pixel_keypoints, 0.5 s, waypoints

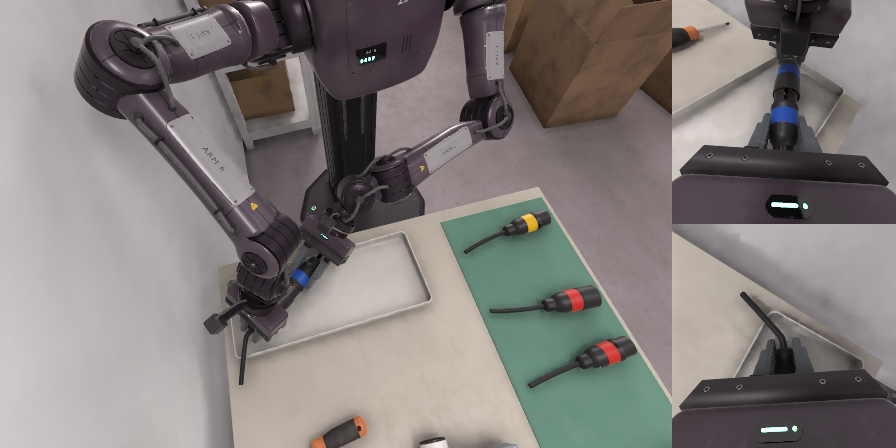R -167 212 724, -26 64 72, -76 -60 27, 23. L -71 111 768, -53 82 23, -78 -58 25, 35. Camera 757, -7 -48 -87

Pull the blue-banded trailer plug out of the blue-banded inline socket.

R422613501419663505412653496 L496508502462572493469581505
